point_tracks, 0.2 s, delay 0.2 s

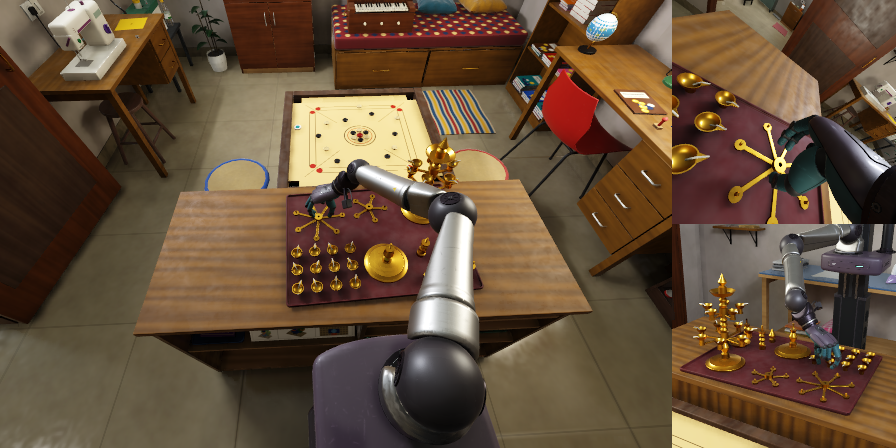R -52 -37 1070, -4 59 81, -99 -10 2, 42, tips 14 18 125, 24 75 125, 6 75 125, -10 40 66, -22 39 60. Base. Head -6 54. Camera 1712, 0 -58 -82
0: (320.7, 190.1, 0.973)
1: (329.1, 213.5, 1.070)
2: (312.0, 211.8, 1.071)
3: (0.014, 0.018, 0.125)
4: (0.024, 0.075, 0.125)
5: (0.006, 0.075, 0.125)
6: (-0.010, 0.040, 0.066)
7: (-0.022, 0.039, 0.060)
base: (0.000, 0.000, 0.000)
head: (-0.099, 0.951)

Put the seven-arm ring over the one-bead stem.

0: (316.7, 187.5, 1.007)
1: (324.9, 211.2, 1.101)
2: (309.0, 207.1, 1.109)
3: (0.014, 0.019, 0.125)
6: (-0.010, 0.039, 0.066)
7: (-0.021, 0.039, 0.060)
head: (-0.099, 0.950)
